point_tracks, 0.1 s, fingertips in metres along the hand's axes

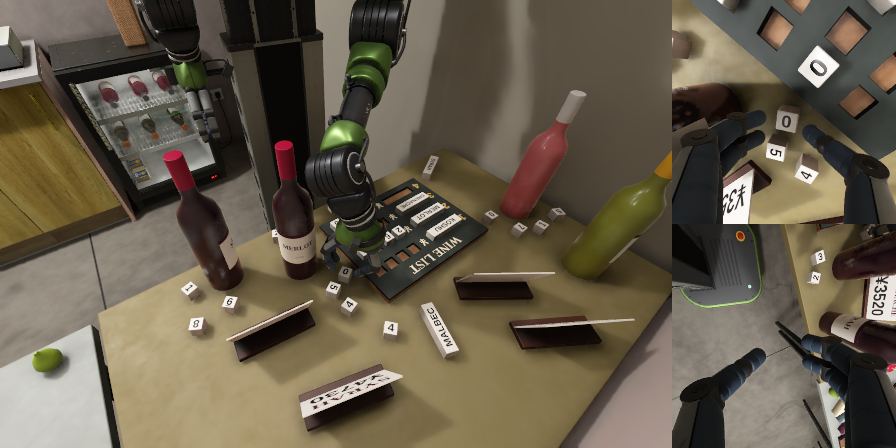R -280 -204 682, 13 88 47, 38 39 -84, 37, tips 0 -28 146, 12 26 146, -12 26 146. L 22 88 644, -19 63 76, 91 40 -10, 37, tips 0 28 145, 12 -26 147, -12 -26 147. Base. Camera 1389, -1 -70 -72
0: (189.5, 70.9, 0.626)
1: (208.0, 129.2, 0.706)
2: (208.9, 132.8, 0.658)
3 thumb: (0.000, -0.028, 0.146)
4 index: (0.012, 0.026, 0.146)
5 middle: (-0.012, 0.026, 0.146)
10: (360.1, 230.2, 0.553)
11: (358.1, 270.9, 0.641)
12: (333.1, 259.7, 0.646)
13 thumb: (0.000, 0.028, 0.145)
14 index: (0.012, -0.026, 0.147)
15 middle: (-0.012, -0.026, 0.147)
base: (0.000, 0.000, 0.000)

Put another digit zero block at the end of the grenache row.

0: (189.6, 70.9, 0.626)
1: (208.1, 129.1, 0.706)
2: (209.0, 132.7, 0.658)
4 index: (0.012, 0.027, 0.147)
5 middle: (-0.012, 0.027, 0.147)
10: (360.1, 230.1, 0.553)
11: (358.1, 270.7, 0.641)
12: (333.2, 259.5, 0.647)
14 index: (0.012, -0.026, 0.146)
15 middle: (-0.012, -0.027, 0.147)
